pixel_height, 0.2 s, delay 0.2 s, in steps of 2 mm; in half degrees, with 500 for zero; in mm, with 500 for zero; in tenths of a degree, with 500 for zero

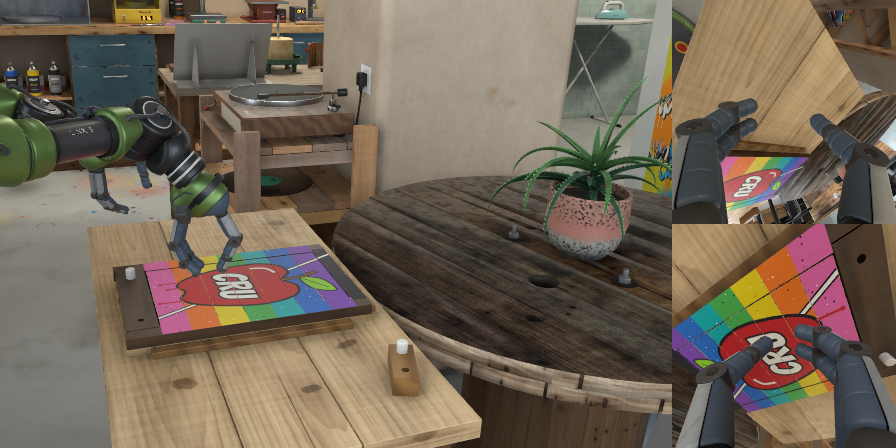R -189 476 1053, 9 100 3, -99 8 8, 23, tips 0 -21 146, 12 19 147, -12 19 146. L -388 463 1345, 41 87 27, 52 -46 71, 57, tips 0 37 146, 12 -36 147, -12 -37 146. Base. Camera 1356, 1 36 93, 100 -3 0

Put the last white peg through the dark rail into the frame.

R282279442502511489501t500499500i500501500m500501500 L131193447i500500500m500500500 B500500500
